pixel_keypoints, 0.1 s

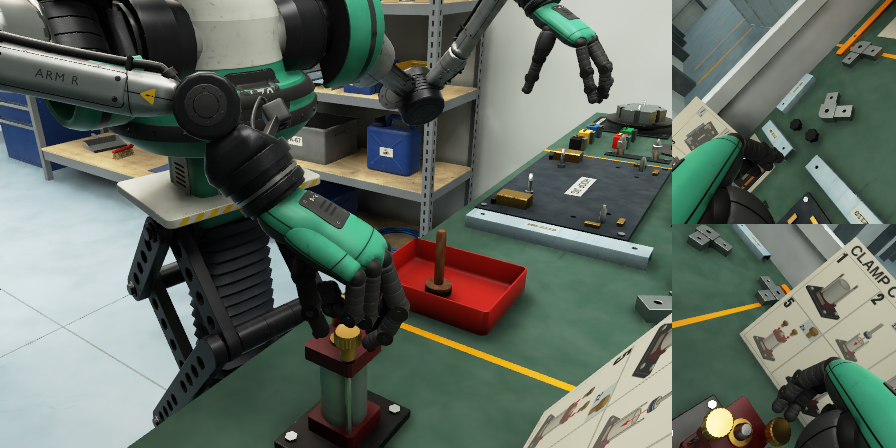R 9 93 507, 1 92 40, 97 8 -22, 31, tips 15 24 124, 24 70 125, 7 70 126, -10 40 66, -21 39 60. L 366 -217 925, 3 92 40, -66 -28 70, 96, tips 15 12 123, 21 -106 124, 4 -106 125, -12 -107 122, -28 -104 102. Base. Camera 435, -2 -92 -40

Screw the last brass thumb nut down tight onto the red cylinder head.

R508468493484657480535651511t500500500i500501500m500500500r500500500l501500500 L731184500 B500500500
